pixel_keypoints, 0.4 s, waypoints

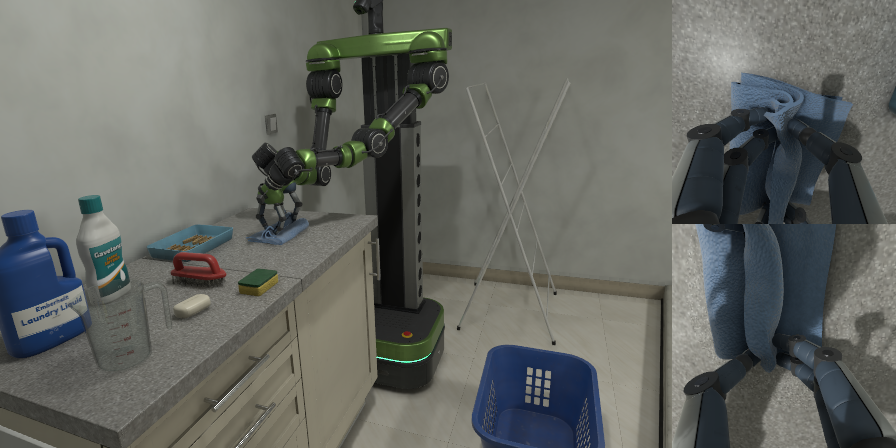R -177 -25 1683, 7 99 10, -89 2 47, 8, tips 0 -29 144, 12 -4 145, -12 -4 145. L -215 16 1555, -1 97 23, -92 -10 38, 11, tips 0 12 146, 12 -25 145, -12 -7 149. Camera 1372, -7 -95 -30

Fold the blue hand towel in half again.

R447437499455487496444487503t500501501i500526501m500526501 L434452500428504502442507497t500516500i500498502m500483498
